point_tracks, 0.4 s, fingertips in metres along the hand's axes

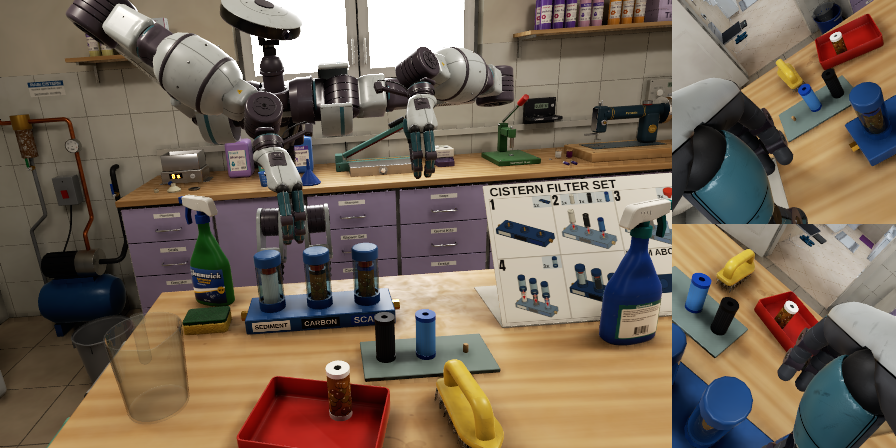R -94 8 991, 7 95 32, 24 29 -93, 68, tips 21 14 153, 30 102 155, 6 102 155. L 196 -135 1121, 6 95 31, -3 -30 95, 46, tips 21 -25 153, 30 -91 155, 6 -91 154. Base. Camera 522, -7 -95 -31
0: (284.3, 170.7, 0.953)
1: (287.1, 220.8, 1.032)
2: (293.6, 233.4, 0.950)
3 thumb: (0.021, 0.014, 0.153)
4 index: (0.030, 0.102, 0.155)
5 middle: (0.006, 0.102, 0.155)
10: (417.3, 114.6, 1.085)
11: (414.8, 163.6, 1.153)
12: (420.4, 168.8, 1.090)
13 thumb: (0.021, -0.025, 0.153)
14 index: (0.030, -0.091, 0.155)
15 middle: (0.006, -0.091, 0.154)
base: (0.000, 0.000, 0.000)

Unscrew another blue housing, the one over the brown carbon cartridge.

0: (294.4, 170.8, 0.955)
1: (308.2, 220.6, 1.030)
2: (290.5, 233.9, 0.953)
3 thumb: (0.020, 0.013, 0.153)
10: (418.1, 114.7, 1.085)
11: (415.5, 163.6, 1.153)
12: (421.1, 168.9, 1.090)
13 thumb: (0.021, -0.024, 0.153)
